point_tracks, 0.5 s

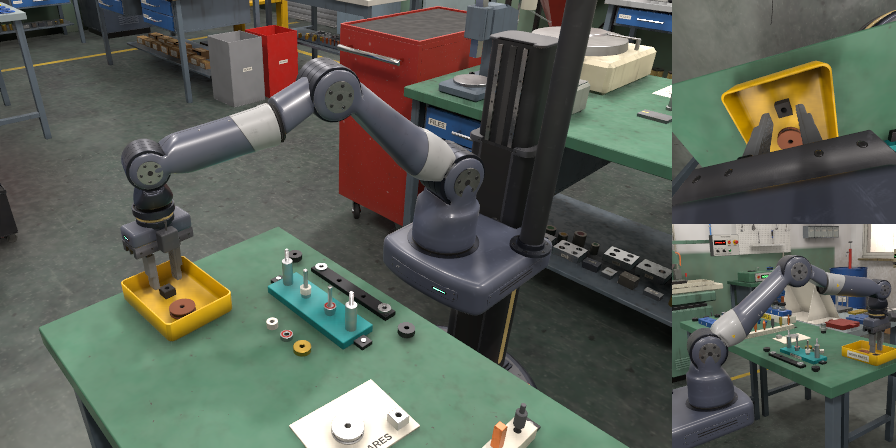R -311 97 1039, -1 87 50, 71 -34 61, 34. Base. Camera 1475, 1 -86 -51
0: (154.6, 218.8, 0.979)
1: (150.9, 282.1, 1.022)
2: (177.5, 270.1, 1.056)
base: (0.000, 0.000, 0.000)

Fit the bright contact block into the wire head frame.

0: (177.8, 218.0, 0.934)
1: (172.9, 284.3, 0.977)
2: (200.1, 271.8, 1.010)
